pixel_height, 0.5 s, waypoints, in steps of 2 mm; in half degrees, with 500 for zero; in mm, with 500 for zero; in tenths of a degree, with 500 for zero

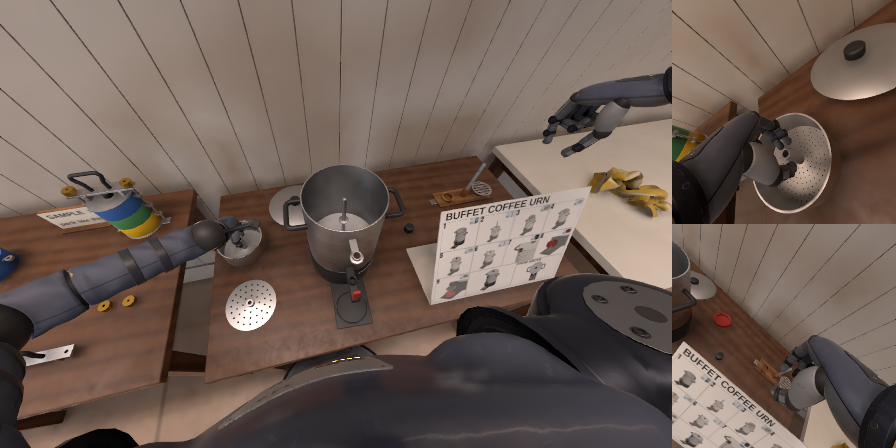R 434 272 374, 0 100 0, -37 0 93, 14, tips 15 27 124, 15 67 126, 7 43 74, -10 40 66, -22 39 60. L -315 634 370, 0 100 0, 33 0 -94, 26, tips 15 -27 124, 24 -68 125, 7 -68 125, -10 -40 66, -21 -39 60. Base. Camera 1429, 0 83 56, 100 0 0

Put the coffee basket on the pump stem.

R558143578500500500499t500500500i500500500m499500500r500500500l500500500 L239239396500500500492t500496500i500505500m500505500r500500500l500499500
